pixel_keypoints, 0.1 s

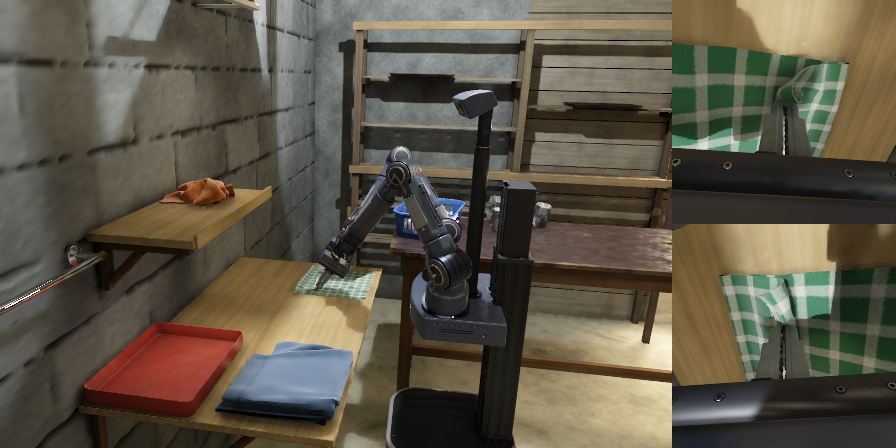R -31 179 2119, -53 77 35, 81 58 -6, 3. L -59 223 1958, -55 79 27, -83 -55 -8, 2. Base. Camera 770, 2 -96 -27

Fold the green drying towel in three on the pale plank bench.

R507531500488562500495568500 L501551500480585500487591500
